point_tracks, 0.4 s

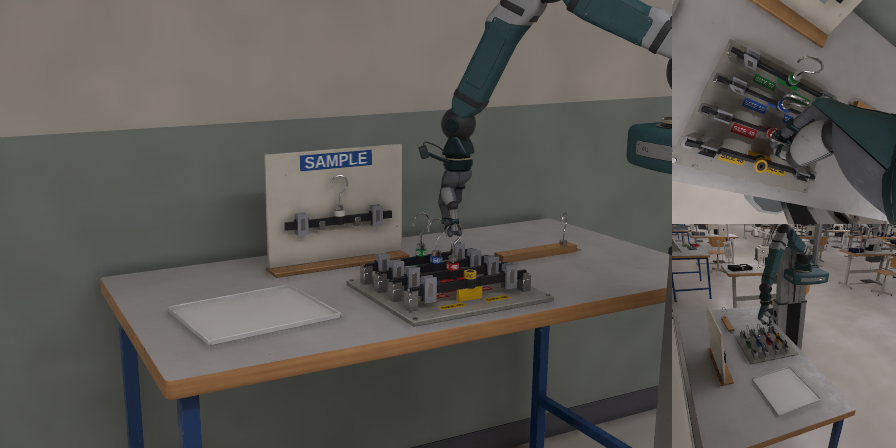R 262 15 1827, 7 91 -40, -6 41 91, 0, tips 14 43 122, 23 48 125, 4 49 123. Base. Camera 593, -1 -97 -23
0: (446.1, 181.6, 1.875)
1: (453.6, 228.0, 1.818)
2: (451.9, 231.6, 1.836)
3: (0.014, 0.043, 0.122)
4: (0.023, 0.048, 0.125)
5: (0.004, 0.049, 0.123)
base: (0.000, 0.000, 0.000)

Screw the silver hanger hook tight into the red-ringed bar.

0: (471.2, 182.7, 1.857)
1: (447.9, 227.3, 1.824)
2: (452.4, 231.3, 1.838)
3: (0.017, 0.058, 0.116)
4: (0.019, 0.038, 0.119)
5: (0.005, 0.045, 0.122)
